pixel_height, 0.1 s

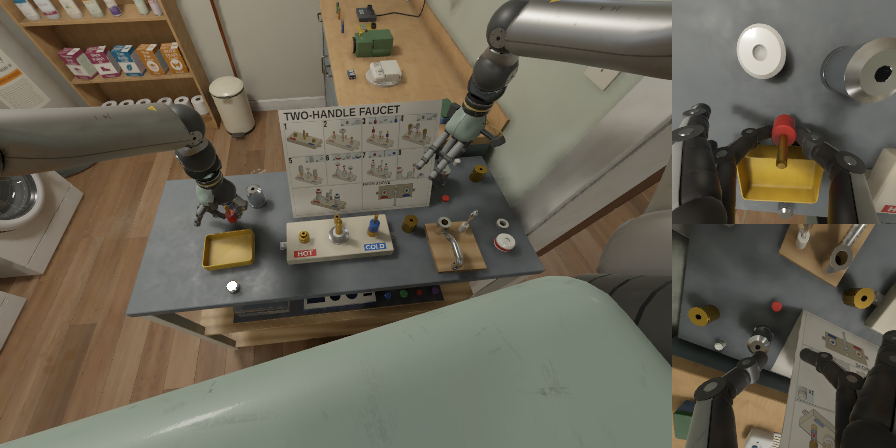R 311 511 526, 0 100 -1, -81 0 -58, 36, tips 0 -28 144, 23 103 129, 0 26 147, -23 100 131. L -304 624 418, -4 100 1, 99 4 10, 22, tips 0 21 145, 23 -86 141, 0 -19 146, -23 -86 141. Base. Head -16 58. Camera 670, 0 85 53, 100 0 0

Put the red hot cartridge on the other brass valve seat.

R450157160500500500501t500500500i500500500m500499500r500503497 L234211074500500500486t500491497i500504503m500515495r500504503 B500500500 E501500
